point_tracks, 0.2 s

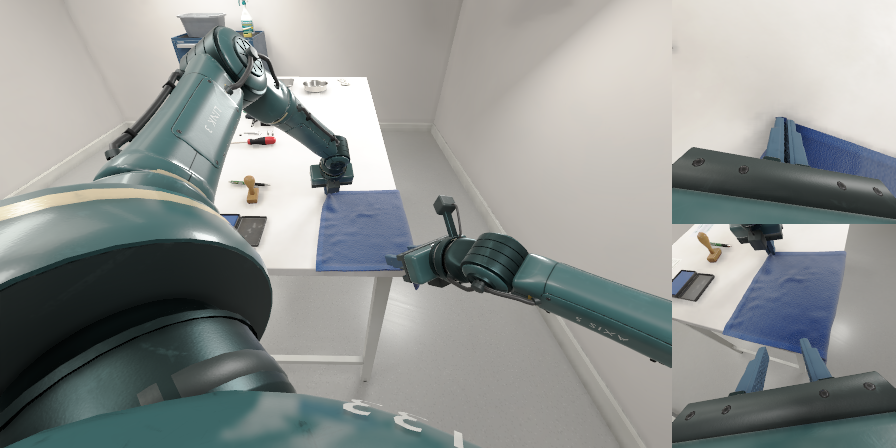R 132 62 541, -33 6 94, 90 -30 33, 44. L -22 -103 818, -10 29 95, 98 -11 14, 3. Camera 1307, 0 -75 -66
0: (443.8, 257.8, 0.428)
1: (387.9, 259.8, 0.530)
2: (414.3, 249.0, 0.551)
10: (331.2, 169.8, 0.704)
11: (331.5, 188.3, 0.819)
12: (323.9, 189.1, 0.816)

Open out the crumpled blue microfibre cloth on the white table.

0: (460.0, 254.7, 0.433)
1: (403.1, 261.9, 0.536)
2: (429.5, 251.1, 0.557)
10: (331.2, 169.8, 0.704)
11: (331.0, 188.4, 0.819)
12: (324.4, 189.0, 0.816)
